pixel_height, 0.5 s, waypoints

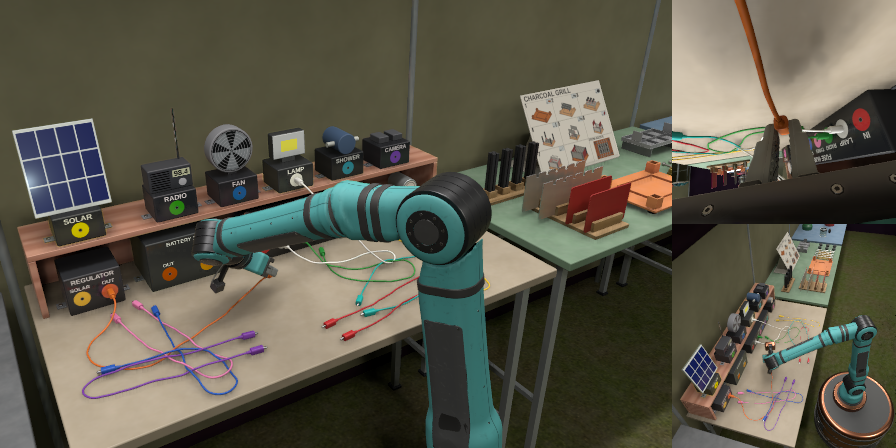R -167 756 1268, 42 67 60, -82 0 58, 12. Base. Camera 819, 0 45 89, 100 1 0

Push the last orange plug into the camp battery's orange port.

R251261089500454500488 B500500500
